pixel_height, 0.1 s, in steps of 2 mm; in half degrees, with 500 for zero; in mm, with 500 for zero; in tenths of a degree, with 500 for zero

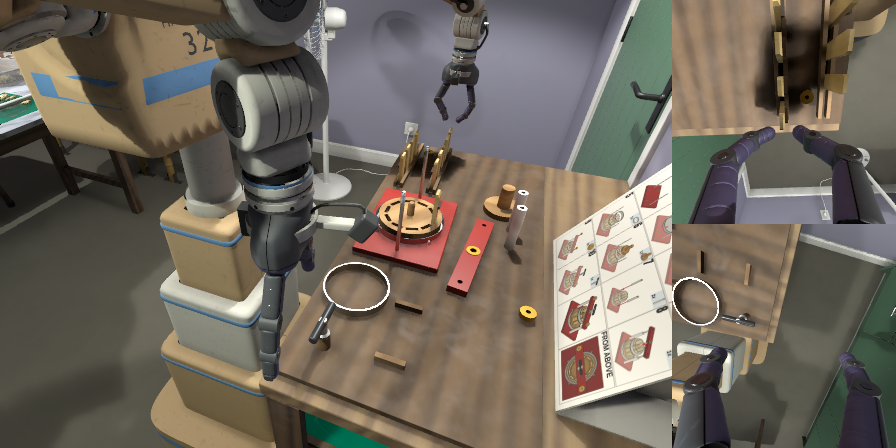R -49 342 296, 0 100 1, -19 1 -98, 126, tips 0 -75 146, 0 74 147. L 324 441 1067, -1 100 0, -92 0 38, 19, tips 0 18 146, 0 -18 146. Base. Camera 1394, 0 61 79, 100 0 0

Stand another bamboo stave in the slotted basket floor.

R291306526500500500500t500500500 L451121469500500499499t500500500i500500500 B500500500
